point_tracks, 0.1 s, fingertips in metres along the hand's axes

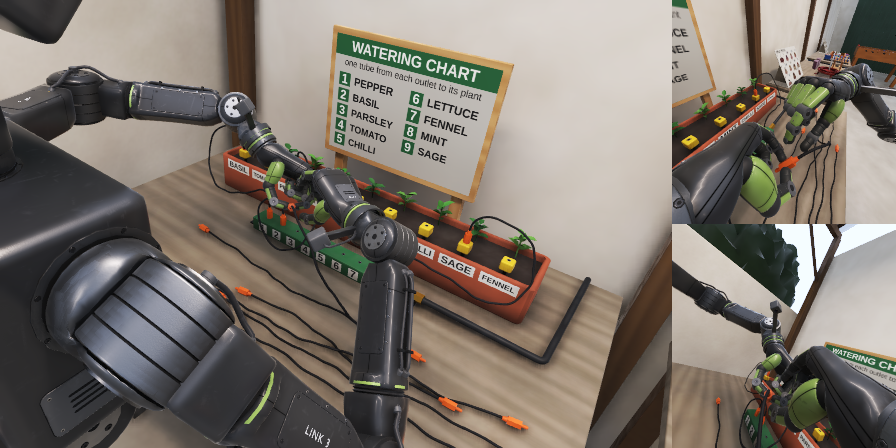R -59 -40 810, -55 17 82, -15 -98 10, 23, tips 15 20 124, 15 73 125, 6 44 74, -10 40 66, -21 39 59. L -81 -21 848, 1 99 -13, -99 -1 -15, 2, tips 18 -34 106, 19 -57 108, 6 -44 63, -10 -42 56, -22 -42 51. Base. Camera 664, 8 -83 -56
0: (339.5, 184.5, 0.712)
1: (303.9, 212.3, 0.808)
2: (300.5, 188.8, 0.812)
3 thumb: (0.015, 0.020, 0.124)
4 index: (0.015, 0.073, 0.125)
5 middle: (0.006, 0.044, 0.074)
6 ring: (-0.010, 0.040, 0.066)
7 little: (-0.021, 0.039, 0.059)
10: (291.7, 149.3, 0.864)
11: (285.8, 211.5, 0.847)
12: (297.4, 211.7, 0.850)
13 thumb: (0.018, -0.034, 0.106)
14 index: (0.019, -0.057, 0.108)
15 middle: (0.006, -0.044, 0.063)
16 ring: (-0.010, -0.042, 0.056)
17 little: (-0.022, -0.042, 0.051)
base: (0.000, 0.000, 0.000)

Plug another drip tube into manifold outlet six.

0: (339.6, 184.6, 0.712)
1: (303.9, 212.6, 0.808)
2: (300.5, 188.8, 0.812)
3 thumb: (0.015, 0.021, 0.124)
4 index: (0.015, 0.073, 0.126)
10: (292.0, 149.3, 0.864)
11: (286.5, 211.5, 0.847)
12: (297.2, 211.6, 0.850)
13 thumb: (0.018, -0.040, 0.103)
14 index: (0.020, -0.049, 0.104)
16 ring: (-0.011, -0.042, 0.057)
17 little: (-0.021, -0.041, 0.052)
